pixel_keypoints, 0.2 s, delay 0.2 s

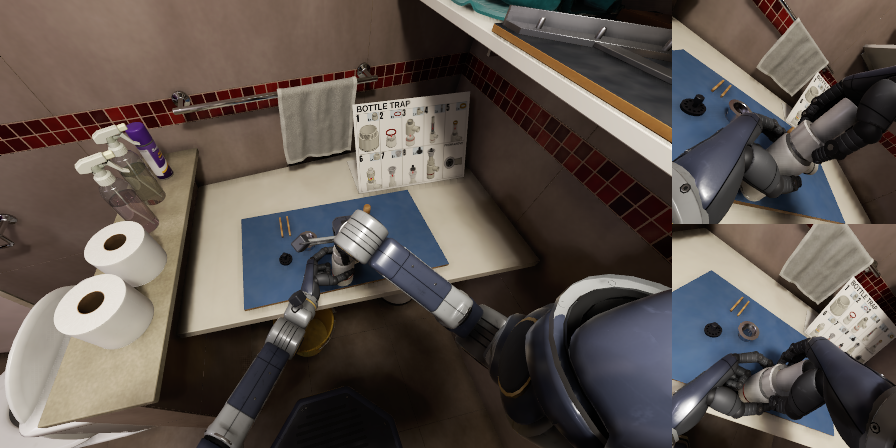R 18 64 665, 3 63 78, -12 -77 62, 43, tips 14 16 124, 24 74 125, 5 75 125, -10 43 56, -22 42 51. L 19 97 714, 87 -29 40, 48 69 -54, 51, tips 15 -10 124, 24 -75 125, 6 -76 125, -10 -43 56, -22 -42 51. Base. Head -14 52. Camera 1519, 0 -61 -79

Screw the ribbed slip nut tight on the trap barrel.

R505491502504551508508527493t504536489i498481495m500481494r500500500l500499501 L465578500511566506501541495t502462491i498518496m499519494r500500500l500500500 B500500500 E501500
